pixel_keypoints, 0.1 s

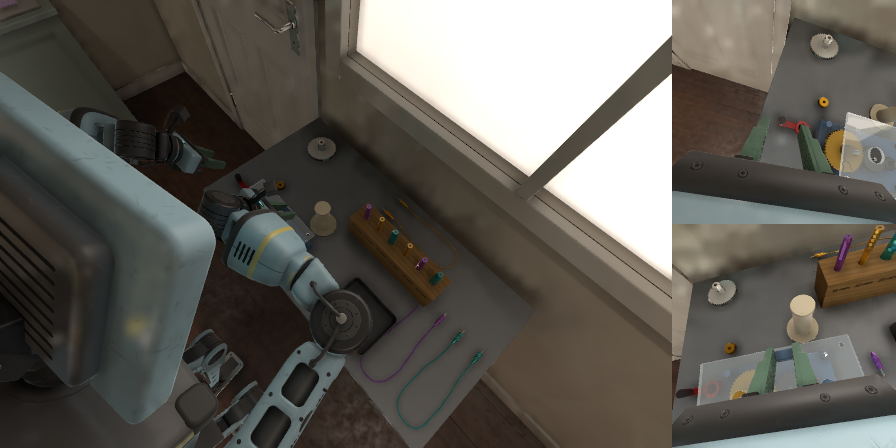R -124 -32 764, 49 -6 87, 66 67 -33, 23. L -321 -171 805, 40 -2 92, 72 63 -30, 40. Base. Camera 1574, 2 -44 -90

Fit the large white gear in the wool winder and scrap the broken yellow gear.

R426496456459488457463497467 L351415488395434490384417488 B500500500
